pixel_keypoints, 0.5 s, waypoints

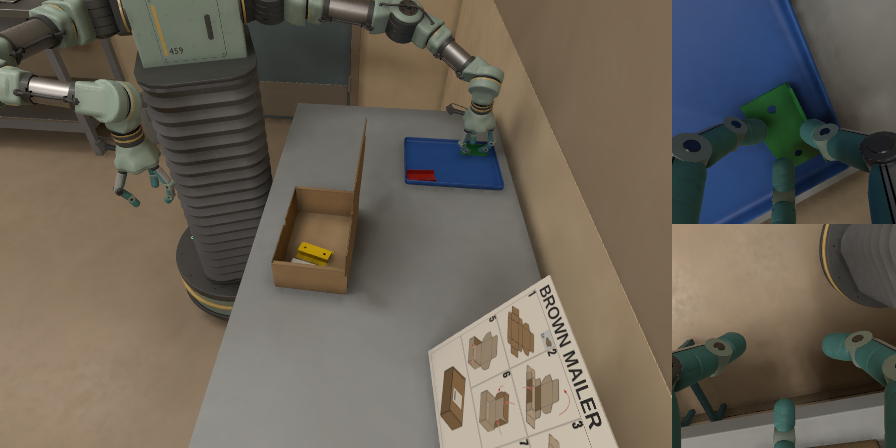R -428 -70 991, 0 70 71, 76 -46 46, 64, tips 0 -40 147, 34 20 146, -34 20 147. L 428 -240 1315, 13 57 81, 4 -82 57, 28, tips 0 22 147, 19 -12 147, -18 -11 147. Base. Camera 802, 0 -70 -72

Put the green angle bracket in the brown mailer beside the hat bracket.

R300391500t500500500i501500500m500500500 L643338497636381491638393493t500499499i501499500m499500500 B500500500
